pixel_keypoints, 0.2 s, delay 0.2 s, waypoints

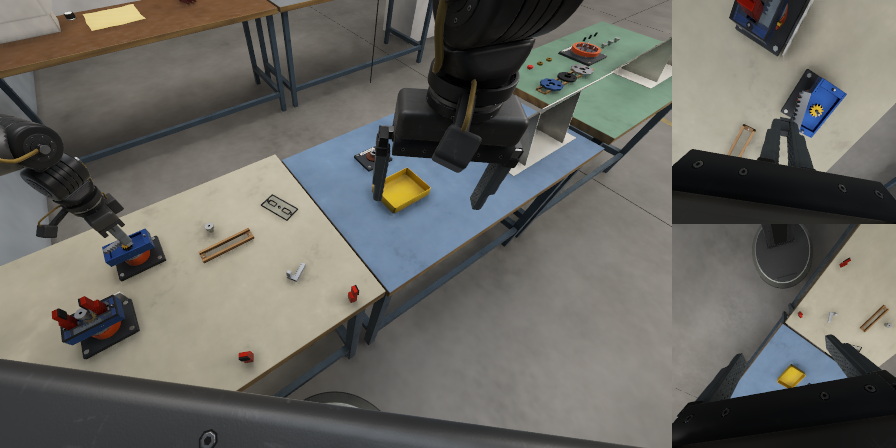R 113 -38 362, 0 59 81, -99 -9 7, 110. L -522 33 720, 1 60 80, -78 -50 38, 11. Camera 762, 0 -59 -81

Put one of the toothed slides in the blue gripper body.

R624318498644460499538446498 L261458578290499567291507570
